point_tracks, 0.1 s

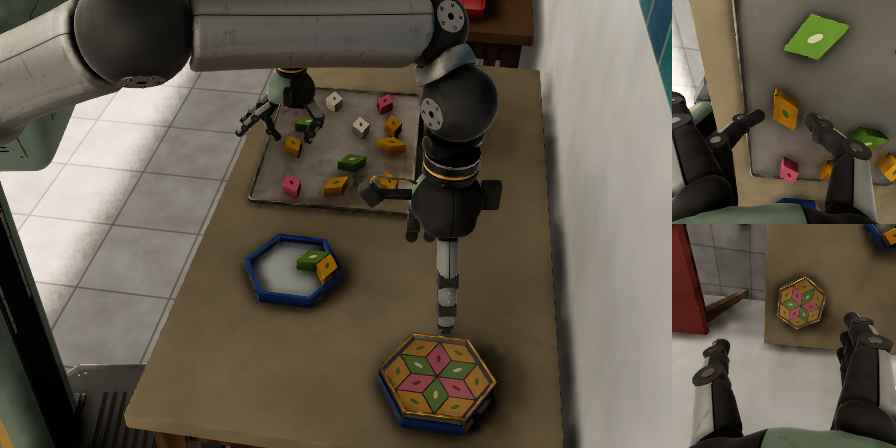R 120 57 928, -1 76 65, -3 -65 76, 126, tips 0 -75 145, 23 74 147, 0 74 147, -23 74 147. L -88 -180 1584, -2 75 66, 99 10 -7, 45, tips 0 32 145, 23 -103 129, 0 -30 147, -23 -102 129. Base. Camera 1741, 0 -76 -65
0: (446.6, 191.6, 0.850)
1: (444.7, 317.1, 0.872)
2: (429.3, 230.5, 0.983)
3: (0.000, -0.075, 0.145)
4: (0.023, 0.074, 0.147)
5: (0.000, 0.074, 0.147)
6: (-0.023, 0.074, 0.147)
10: (290.4, 82.0, 1.505)
11: (307.1, 135.1, 1.581)
12: (275.4, 132.3, 1.586)
13: (0.000, 0.032, 0.145)
14: (0.023, -0.103, 0.129)
15: (0.000, -0.030, 0.147)
16: (-0.023, -0.102, 0.129)
base: (0.000, 0.000, 0.000)

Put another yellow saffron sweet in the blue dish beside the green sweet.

0: (446.7, 191.8, 0.850)
1: (444.8, 317.2, 0.873)
2: (429.4, 230.4, 0.983)
10: (290.6, 87.0, 1.511)
11: (302.7, 139.3, 1.588)
12: (280.9, 137.4, 1.592)
13: (0.000, 0.020, 0.145)
15: (0.000, -0.019, 0.147)
